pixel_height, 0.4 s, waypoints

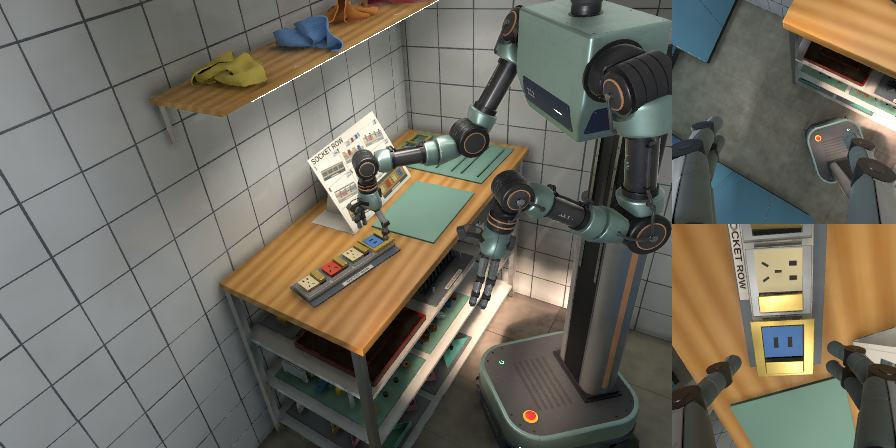R -20 926 1311, 0 100 0, -63 0 78, 94, tips 0 -56 145, 12 55 146, -12 55 146. L 208 795 870, -29 96 -4, 22 11 97, 126, tips 0 75 145, 12 -74 147, -12 -74 147. Base. Camera 1011, -9 56 82, 99 15 0

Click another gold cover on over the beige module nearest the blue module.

R372228087500500500501t500500500i500501500m500500500 L477280216500500500500 B500500500
